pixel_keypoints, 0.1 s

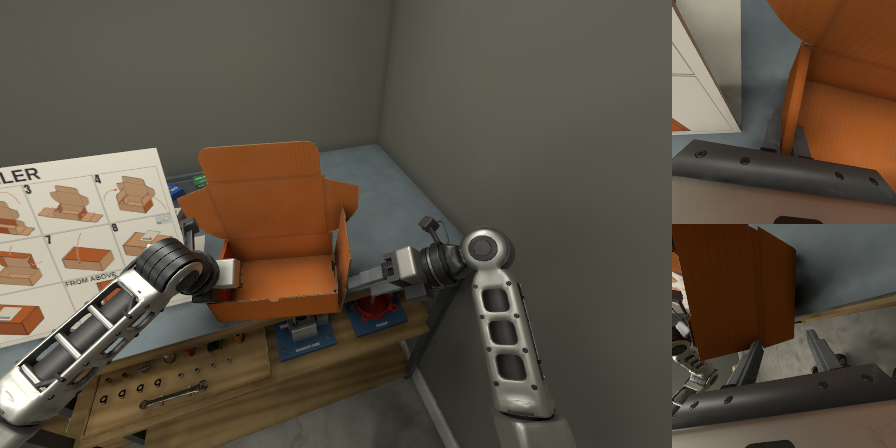R 56 113 499, -76 36 54, 64 34 69, 61. L -226 119 569, -2 30 95, 100 -7 4, 9. Base. Head -9 43. Camera 1358, 0 -73 -68

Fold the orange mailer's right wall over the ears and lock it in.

R568551479495575497527586499 L367578509396586507387587507 B500500500 E500500
